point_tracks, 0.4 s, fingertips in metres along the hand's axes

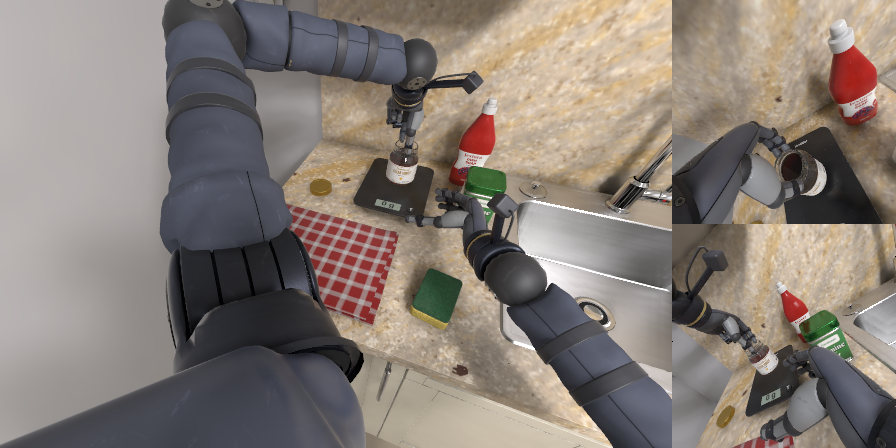R 180 -34 591, -68 -23 70, 70 -50 51, 89, tips 15 -5 124, 21 99 126, 4 99 126, -13 100 122, -27 97 106. L 163 -188 694, 0 72 70, -21 68 -70, 43, tips 21 -18 125, 23 -77 125, 4 -75 125, -10 -43 56, -22 -42 51. Camera 491, 0 -71 -70
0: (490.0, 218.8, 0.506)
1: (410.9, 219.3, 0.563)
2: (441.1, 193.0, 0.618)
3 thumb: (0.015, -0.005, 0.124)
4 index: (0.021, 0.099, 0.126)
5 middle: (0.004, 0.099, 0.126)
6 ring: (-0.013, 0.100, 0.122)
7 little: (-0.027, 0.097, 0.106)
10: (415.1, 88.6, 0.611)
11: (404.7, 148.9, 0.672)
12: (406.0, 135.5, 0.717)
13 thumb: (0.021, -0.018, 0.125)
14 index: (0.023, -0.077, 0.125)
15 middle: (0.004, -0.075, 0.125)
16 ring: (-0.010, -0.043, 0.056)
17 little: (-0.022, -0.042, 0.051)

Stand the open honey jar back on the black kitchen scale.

0: (490.3, 219.0, 0.506)
1: (411.0, 219.5, 0.562)
2: (441.2, 193.1, 0.617)
4 index: (0.021, 0.100, 0.125)
7 little: (-0.028, 0.100, 0.105)
10: (413.1, 94.5, 0.629)
11: (403.4, 151.0, 0.696)
12: (404.4, 140.6, 0.730)
13 thumb: (0.022, -0.070, 0.101)
14 index: (0.021, -0.047, 0.117)
15 middle: (0.005, -0.050, 0.115)
16 ring: (-0.010, -0.043, 0.055)
17 little: (-0.021, -0.042, 0.051)
